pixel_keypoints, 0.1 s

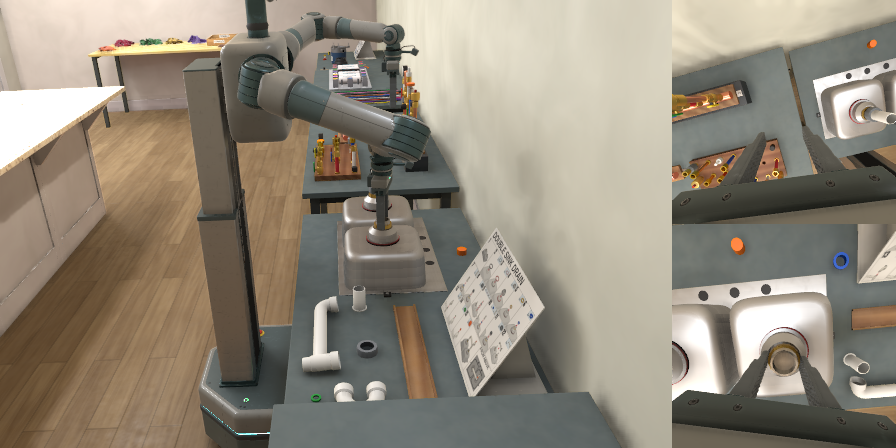R 150 -8 1921, 4 91 41, -23 41 -88, 55. L 227 -484 2365, 4 91 41, -10 42 -90, 67. Base. Camera 984, -4 -91 -42

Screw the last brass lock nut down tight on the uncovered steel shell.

R545443500552491492538499507 L556272500 B500500500
